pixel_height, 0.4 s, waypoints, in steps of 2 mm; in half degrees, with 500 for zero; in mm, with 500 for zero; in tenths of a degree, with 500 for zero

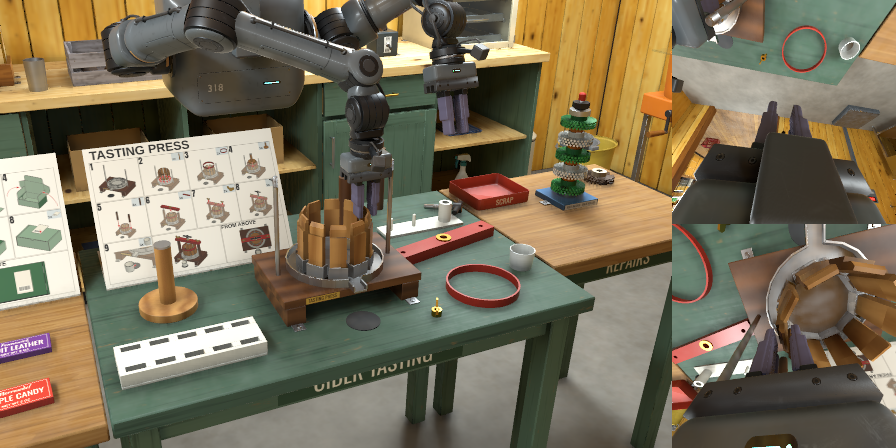R 64 567 1283, 1 100 1, -92 1 -40, 21. L 238 393 1290, 14 94 -32, 92 0 40, 21. Base. Camera 1518, 0 42 91, 100 -1 0

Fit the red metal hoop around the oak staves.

R355185504498500499500 L453174514516524499503
